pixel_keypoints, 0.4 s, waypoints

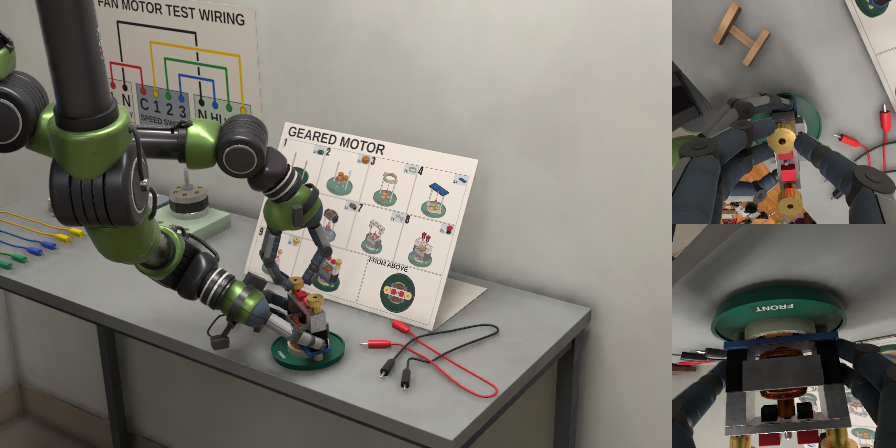R -52 163 1684, 75 38 54, -42 -34 84, 83, tips 0 -51 145, 12 49 147, -12 49 146. L -62 83 1689, 3 92 38, 97 -12 21, 16, tips 0 17 145, 12 -16 146, -12 -15 146. Base. Camera 855, -4 -92 -39

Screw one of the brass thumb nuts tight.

R405614500477672504455636496t500531497i500476498m500475497 L456471500474574501447580500t500504500i500496500m500496500 B500500500
